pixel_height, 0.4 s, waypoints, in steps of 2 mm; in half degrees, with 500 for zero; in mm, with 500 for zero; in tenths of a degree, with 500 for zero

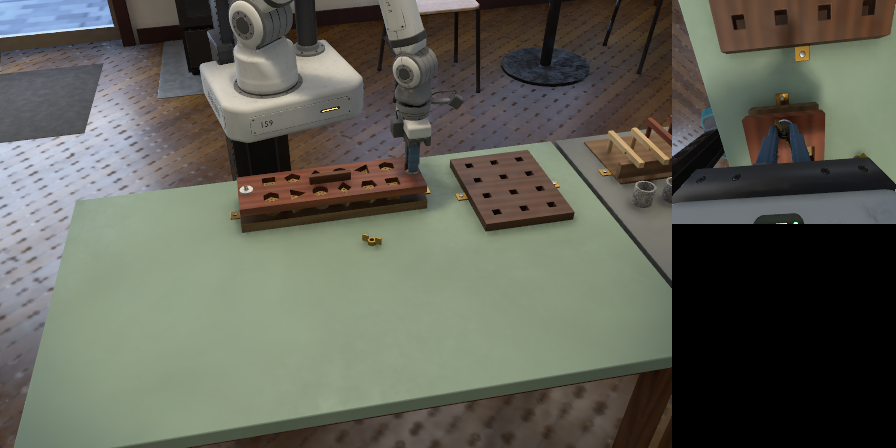R 132 782 1198, 0 100 0, 16 0 -99, 15. Base. Camera 1642, -3 62 79, 100 4 0

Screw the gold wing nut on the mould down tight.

R411162430500561500485 B500500500
